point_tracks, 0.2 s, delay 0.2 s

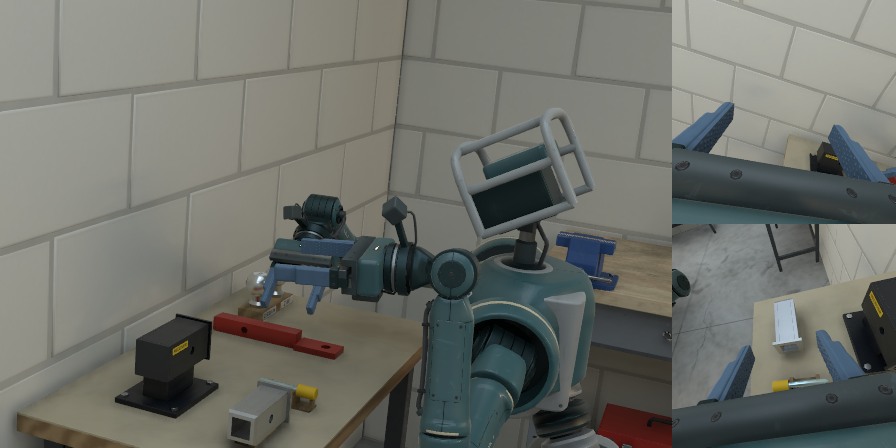R -81 134 1703, -27 75 -61, -95 -11 29, 72. L -51 46 1317, -97 -8 24, 25 -25 93, 110. Base. Camera 733, 9 -97 -24
0: (307.6, 247.8, 1.776)
1: (312.9, 305.2, 1.690)
2: (262.3, 298.0, 1.716)
10: (385.9, 265.9, 1.289)
11: (310.1, 244.5, 1.378)
12: (282.0, 272.9, 1.257)
base: (0.000, 0.000, 0.000)

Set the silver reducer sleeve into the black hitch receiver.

0: (298.7, 296.6, 1.715)
1: (300.0, 362.2, 1.637)
2: (249.2, 351.1, 1.667)
10: (386.0, 265.9, 1.289)
11: (310.2, 244.5, 1.378)
12: (282.0, 272.9, 1.257)
